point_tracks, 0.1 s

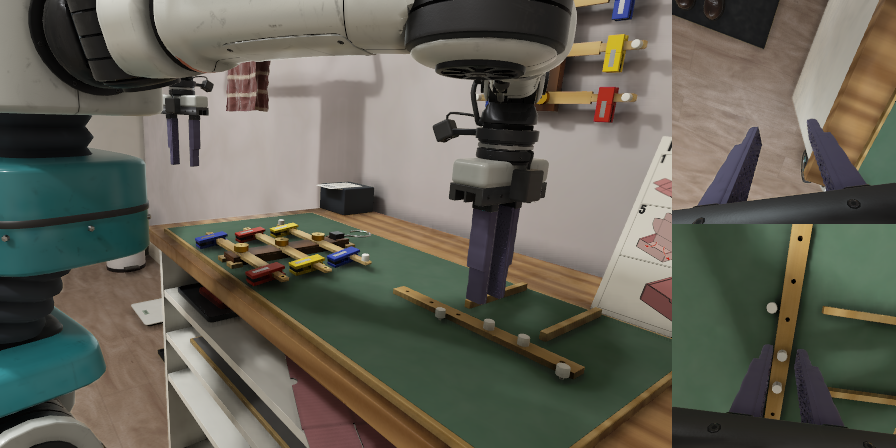R 192 84 593, -5 97 24, 80 -11 58, 27. L -396 -165 1218, -4 97 23, 91 13 -40, 54. Base. Camera 279, 4 -97 -23
0: (497.5, 196.1, 0.564)
1: (473.6, 292.2, 0.579)
2: (496.2, 285.2, 0.606)
10: (181.9, 112.9, 1.190)
11: (194.9, 161.0, 1.203)
12: (172.8, 158.8, 1.233)
base: (0.000, 0.000, 0.000)

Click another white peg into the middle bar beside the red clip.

0: (503.9, 197.9, 0.557)
1: (480.2, 295.3, 0.571)
2: (502.7, 288.2, 0.599)
10: (182.0, 113.0, 1.190)
11: (194.9, 161.1, 1.203)
12: (172.9, 158.9, 1.233)
